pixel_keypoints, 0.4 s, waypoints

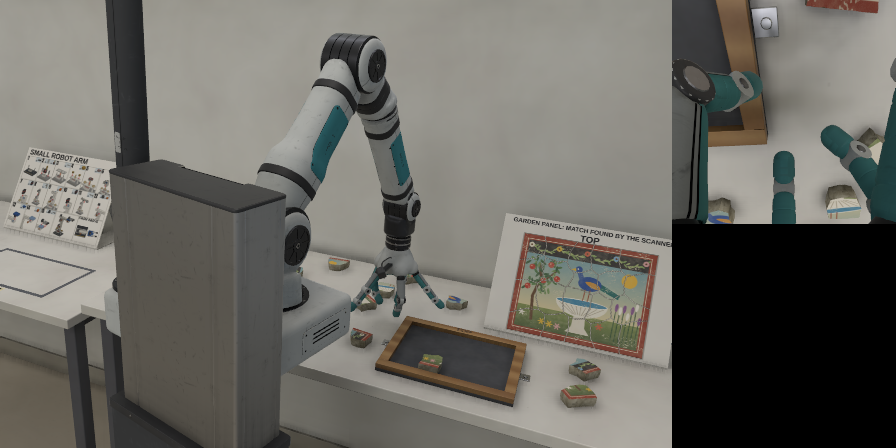R 136 194 1490, -6 95 32, -17 -33 93, 59, tips 0 -37 147, 110 -35 132, 22 30 147, -22 30 147, -110 -35 132. Base. Camera 746, 5 -94 -33

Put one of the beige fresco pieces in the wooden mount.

R549539529557616535533597524t500500500i503499497m500500500r500500500l497499497 B500500500
